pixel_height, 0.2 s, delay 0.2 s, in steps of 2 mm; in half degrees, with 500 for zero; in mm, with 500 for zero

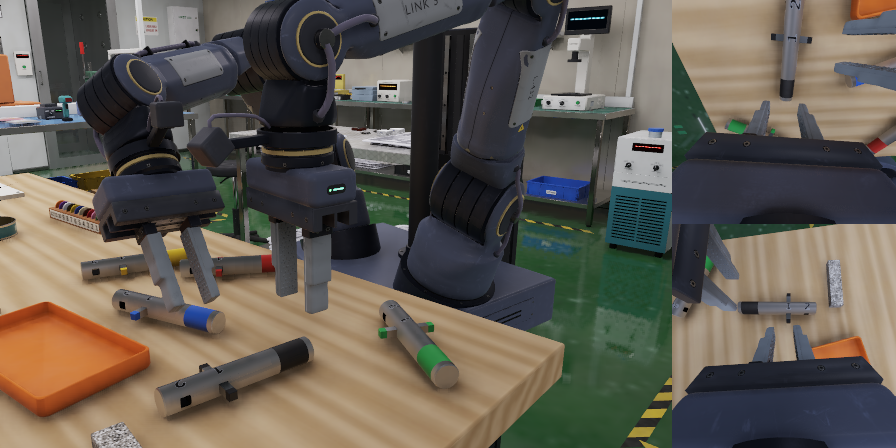R -140 208 500, 38 79 -48, -74 -5 -67, 26. L -35 204 496, 0 100 0, -61 0 80, 40. Camera 1132, 0 27 96, 100 1 0

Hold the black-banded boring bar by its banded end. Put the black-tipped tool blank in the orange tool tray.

R189304459500509492500 L293295461500499500500
